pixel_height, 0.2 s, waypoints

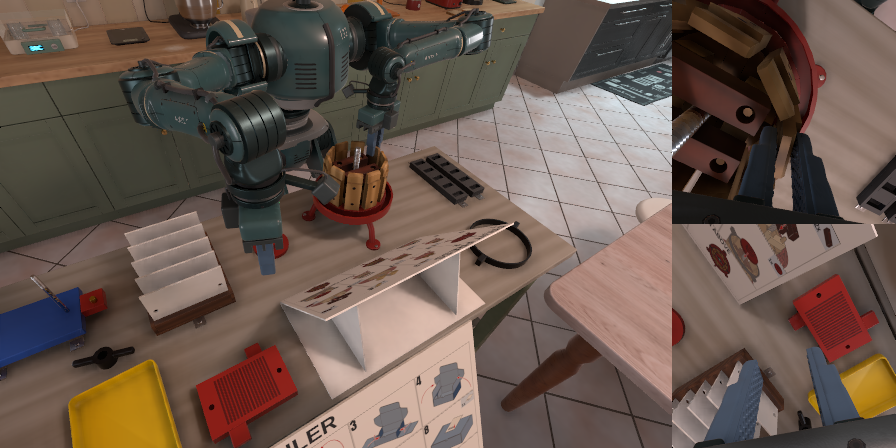R -81 390 314, 0 100 0, 21 0 -98, 36. L 124 477 746, 0 100 0, 66 0 75, 13. Base. Camera 677, 4 71 70, 100 -6 0

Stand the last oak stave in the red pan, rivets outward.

R266254287 L372148200500500500507 B500500500
